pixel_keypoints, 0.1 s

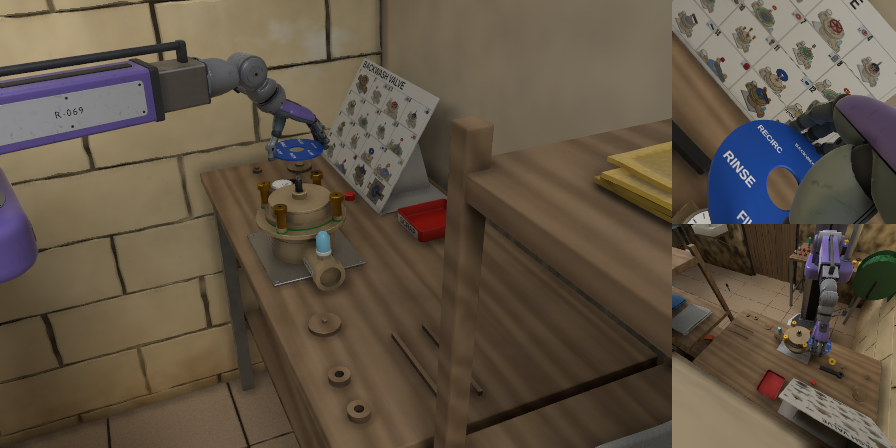R -88 -168 1359, 4 87 49, 81 -32 50, 93, tips 15 -17 118, 22 109 115, 5 109 121, -13 107 119, -28 100 99. Base. Camera 694, -4 -87 -49

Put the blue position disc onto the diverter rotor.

R456308452438401453482381455t497507501i500494502m500489502r501496502l500501500 B500500500
